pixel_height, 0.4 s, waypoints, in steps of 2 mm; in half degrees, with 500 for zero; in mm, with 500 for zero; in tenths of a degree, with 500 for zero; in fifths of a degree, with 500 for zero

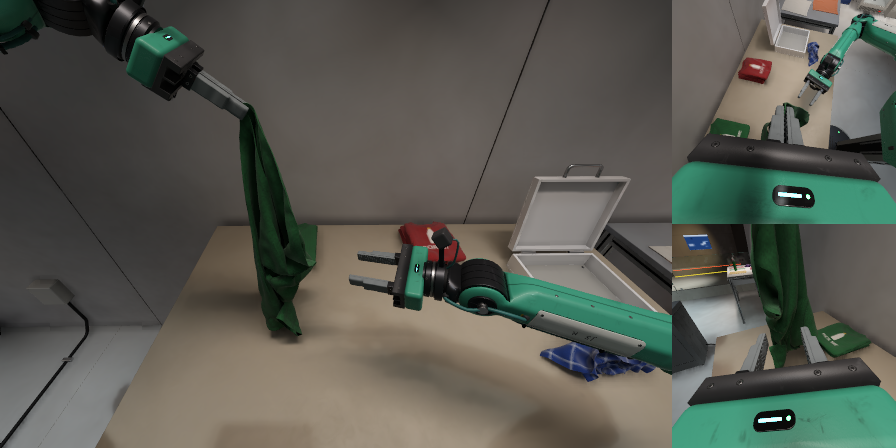R 47 383 350, -92 16 35, 33 -13 94, 49. L -146 106 417, 75 64 14, 12 8 -99, 2. Base. Head 0 38. Camera 1496, 0 62 79, 100 0 0

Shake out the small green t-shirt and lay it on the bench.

R358264556521485495500 L238107695500500500501 B500500500 E500500
